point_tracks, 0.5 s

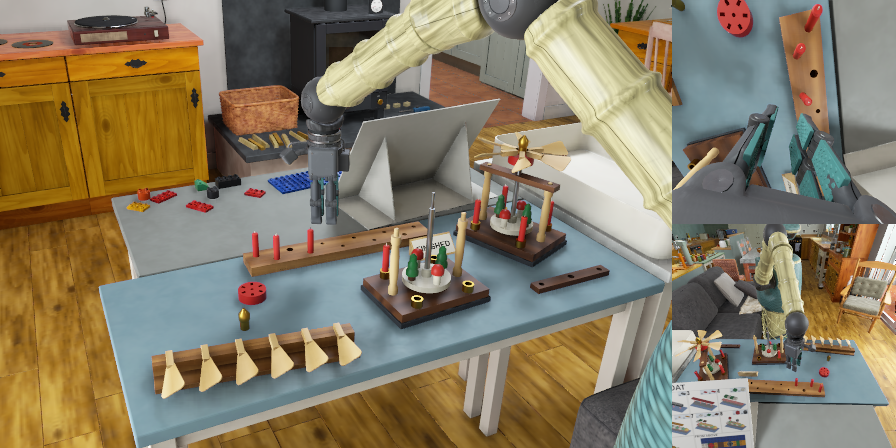R -22 -26 1319, 0 89 45, 10 -44 89, 28. Base. Camera 705, 1 -89 -45
0: (323.6, 154.5, 1.265)
1: (322.6, 215.4, 1.298)
2: (325.2, 205.4, 1.340)
base: (0.000, 0.000, 0.000)

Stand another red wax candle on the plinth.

0: (302.0, 162.9, 1.309)
1: (301.2, 221.6, 1.341)
2: (304.5, 211.6, 1.384)
